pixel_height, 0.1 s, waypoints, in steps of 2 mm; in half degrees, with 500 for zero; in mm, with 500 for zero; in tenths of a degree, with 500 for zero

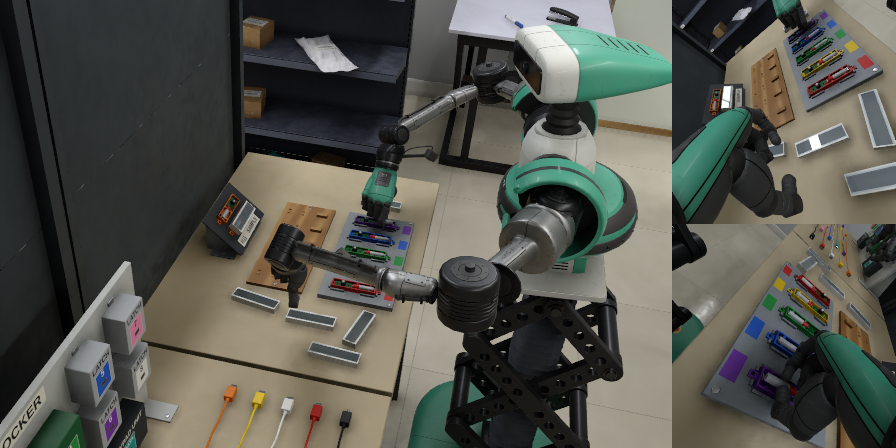R 176 1084 1555, -1 100 0, -27 0 -96, 1, tips 17 35 106, 19 56 108, 7 45 65, -10 42 58, -22 41 53. L -24 988 1157, 0 100 0, -6 0 -100, 25, tips 16 -19 106, 16 -74 108, 7 -44 74, -10 -40 66, -21 -39 59. Base. Camera 1946, 3 57 82, 100 -6 0

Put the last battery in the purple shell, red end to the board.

R381224429500499500499m500500500r500501499l500500500 L296293479500501500501t500501500i500500500m500500500r500501499l500500500 B500500500
